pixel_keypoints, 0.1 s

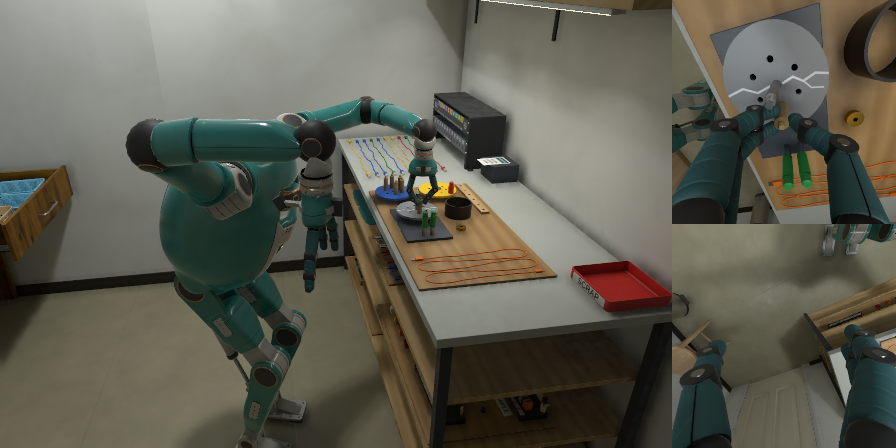R -30 72 952, 2 89 45, 22 -44 87, 126, tips 0 -75 146, 12 74 147, -12 74 147. L 283 -81 1677, 3 90 44, 99 4 -14, 8, tips 0 13 146, 12 -12 147, -12 -12 147. Base. Camera 785, -2 -89 -45

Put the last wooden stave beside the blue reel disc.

L585409499587460499581461499t500495497i500504498m500504498 B500500500
